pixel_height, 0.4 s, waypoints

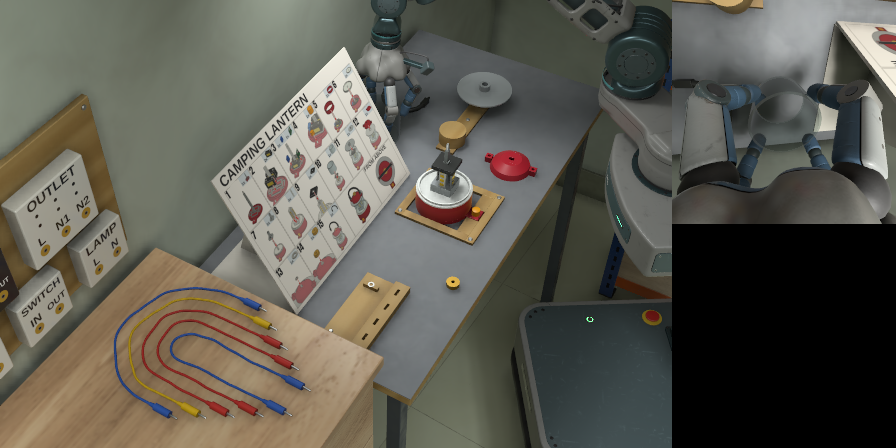R 52 1307 1547, -8 99 -14, -96 -11 -25, 86, tips 0 -52 157, 53 0 157, 0 53 157, -53 0 157. Base. Camera 1370, -2 73 68, 100 3 0

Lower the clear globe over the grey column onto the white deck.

R390091122500500500485t500511498i481500496m500481497r519500496 B500500500
